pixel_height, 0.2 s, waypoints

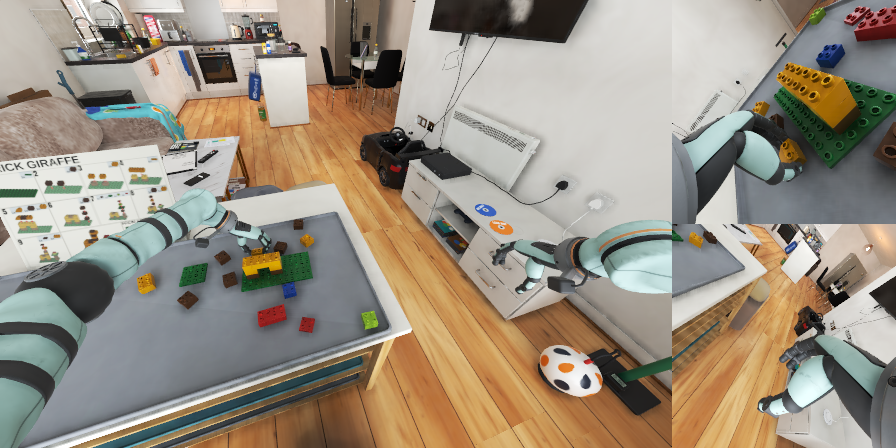R 357 395 270, -1 100 0, -10 0 99, 55, tips 13 6 105, 18 73 106, 3 74 105. L -240 530 446, 0 100 -1, -98 0 -20, 27, tips 13 -21 104, 18 -59 105, 4 -60 105. Base. Head 0 31. Camera 552, 0 68 73, 100 0 0

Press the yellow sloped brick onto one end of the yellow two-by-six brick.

R508273158500500500501t500499500i500500500m500500500 L255248032500499501487t500500500i500503500m500500501 B500499500
